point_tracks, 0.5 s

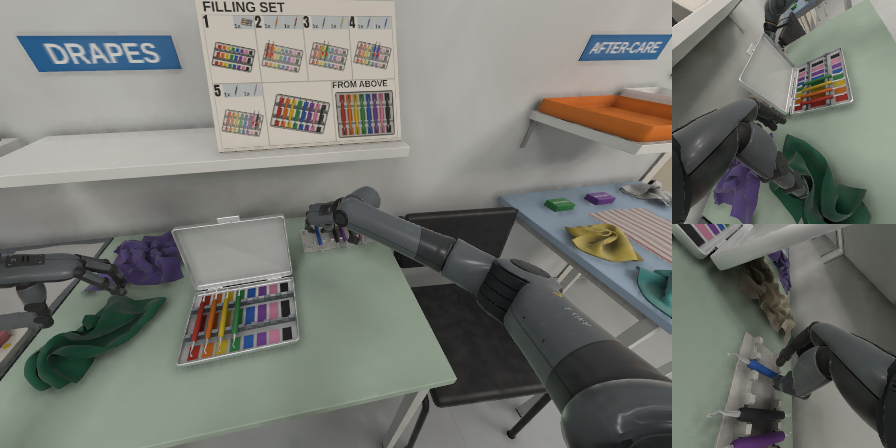R -57 16 785, -10 38 92, -98 -20 -3, 5, tips 17 32 124, 25 62 125, 6 44 75, -13 40 66. L -484 152 472, 1 79 61, -73 43 -54, 94, tips 17 9 123, 29 -102 125, 6 -102 125, -18 -102 121. Base. Head -8 38. Camera 1322, 0 -79 -62
0: (318.7, 212.2, 0.674)
1: (321.0, 228.8, 0.785)
2: (313.4, 227.3, 0.784)
3: (0.017, 0.032, 0.124)
4: (0.025, 0.062, 0.125)
5: (0.006, 0.044, 0.075)
6: (-0.013, 0.040, 0.066)
10: (36.2, 258.3, 0.398)
11: (42.8, 321.2, 0.441)
12: (119.0, 285.5, 0.503)
13: (0.017, 0.009, 0.123)
14: (0.029, -0.102, 0.125)
15: (0.006, -0.102, 0.125)
16: (-0.018, -0.102, 0.121)
base: (0.000, 0.000, 0.000)
head: (-0.140, 0.665)

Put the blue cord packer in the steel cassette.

0: (319.1, 215.6, 0.680)
1: (320.6, 231.5, 0.790)
2: (314.5, 230.3, 0.790)
3: (0.017, 0.035, 0.123)
4: (0.025, 0.058, 0.124)
5: (0.006, 0.044, 0.073)
6: (-0.013, 0.041, 0.066)
10: (36.3, 258.3, 0.399)
11: (42.8, 321.2, 0.441)
12: (119.0, 285.5, 0.503)
13: (0.017, 0.009, 0.124)
15: (0.006, -0.103, 0.125)
head: (-0.139, 0.663)
